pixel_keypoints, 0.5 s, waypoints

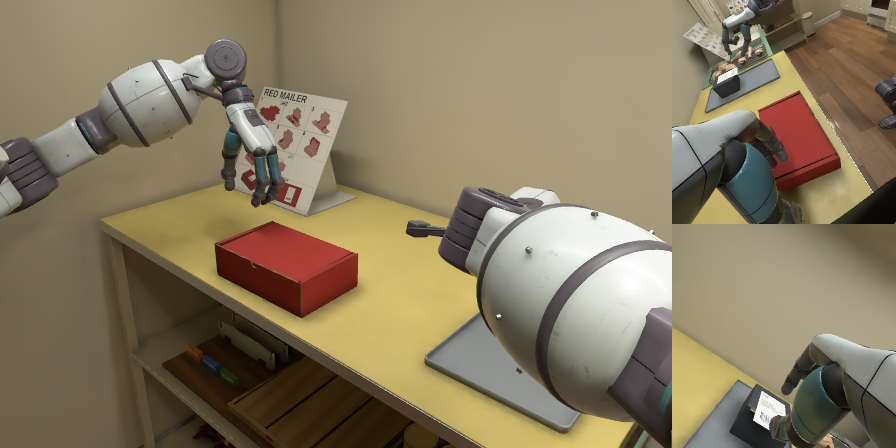R 287 48 808, 36 60 72, 54 -76 36, 19, tips 21 31 153, 22 85 155, 9 54 93. L -184 -69 1119, -20 89 40, -79 -39 48, 61, tips 22 -17 153, 29 -99 155, 6 -99 155. Base. Camera 1377, 0 -92 -40

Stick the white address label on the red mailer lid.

R703537541706617538718583537t500499500i500502500m500500500 L417363501396438499422458502t500500500i500501500m500500500 B500500500
